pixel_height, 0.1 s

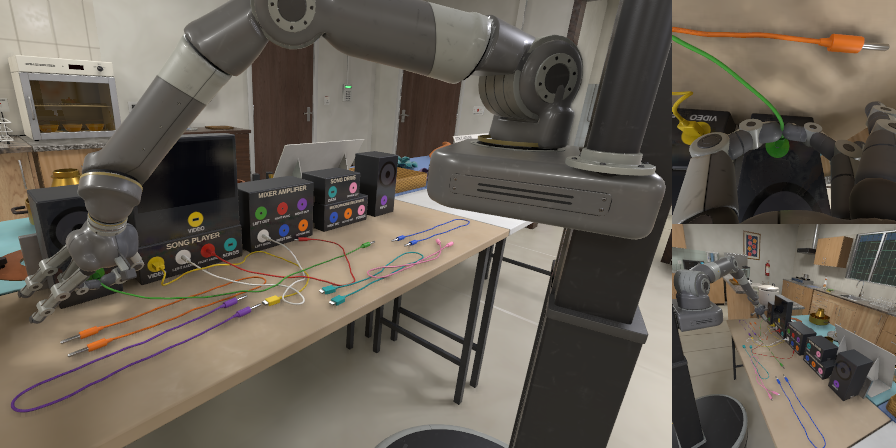R -471 386 688, -40 87 30, -64 -4 -76, 0, tips 0 -14 157, 30 110 168, 0 8 159, -30 111 167. Base. Camera 437, 1 32 95, 100 -4 0

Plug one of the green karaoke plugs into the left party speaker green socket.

R098283051500500500500t500521486i500492505m500469476r500492505 B500500500
